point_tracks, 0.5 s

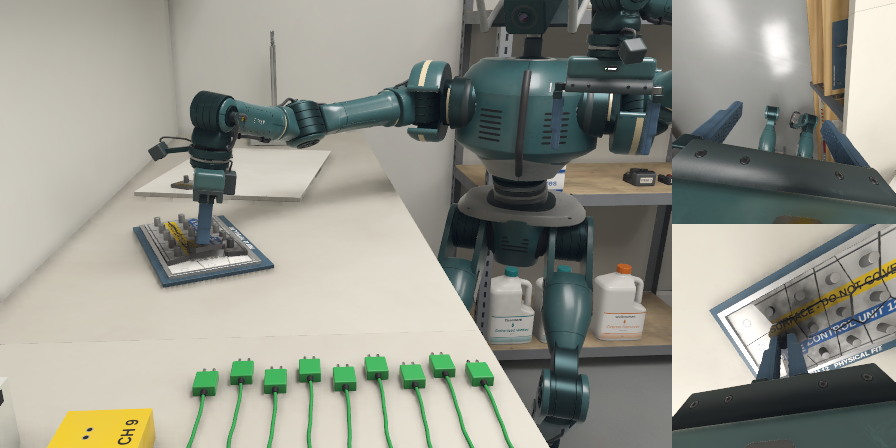R -226 18 1031, -15 95 29, -22 -31 92, 11. L 383 -118 882, 0 95 31, -94 -11 33, 110. Base. Camera 391, 0 -95 -31
0: (208.4, 164.9, 0.997)
1: (202.4, 236.7, 1.017)
2: (202.2, 230.7, 1.045)
10: (610.3, 56.7, 0.844)
11: (551.3, 139.2, 0.903)
12: (647.9, 145.1, 0.860)
base: (0.000, 0.000, 0.000)

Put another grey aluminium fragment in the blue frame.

0: (209.1, 171.7, 1.001)
1: (203.7, 242.0, 1.026)
2: (203.5, 238.0, 1.045)
